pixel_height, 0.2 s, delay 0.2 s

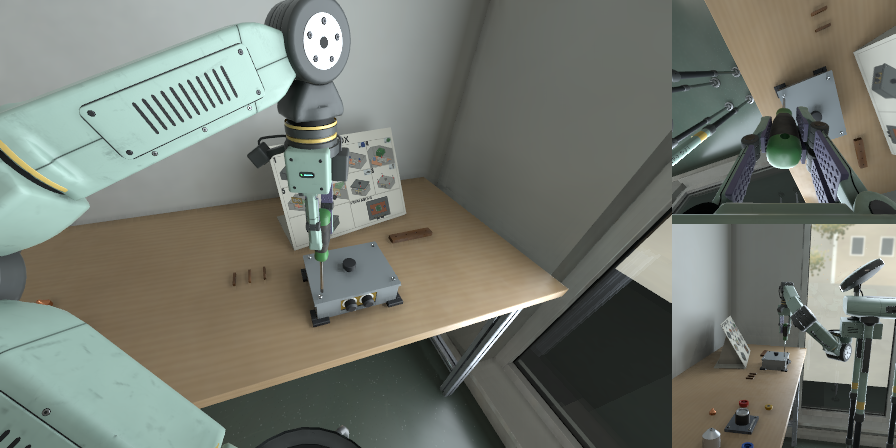R -30 245 301, 0 100 0, 10 0 99, 30. Base. Head -16 37. Camera 490, 0 61 79, 100 0 0

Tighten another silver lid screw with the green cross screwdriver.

R315236234500500500470 B500500500 E500500
